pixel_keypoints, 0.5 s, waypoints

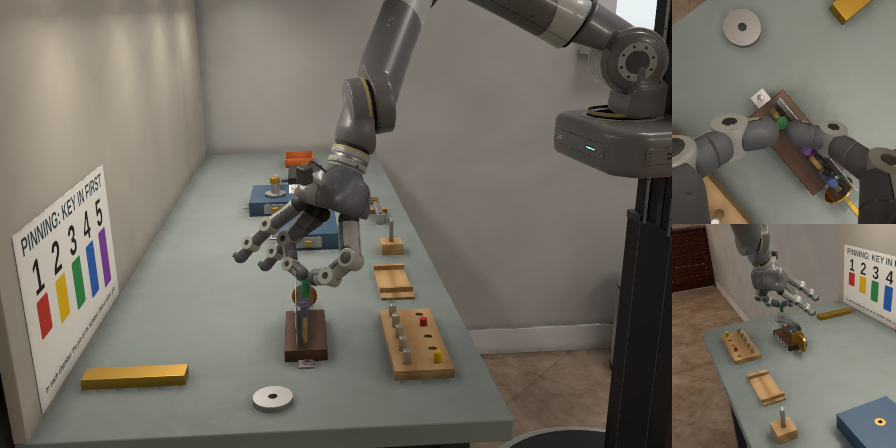R -44 83 1034, -34 94 -7, -77 -23 60, 4, tips 0 -17 158, 30 111 167, 0 11 160, -30 111 167. Base. Camera 504, -3 -95 -30

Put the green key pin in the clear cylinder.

R495474501473590502463584500t500501499i500500500m500497498r500501500
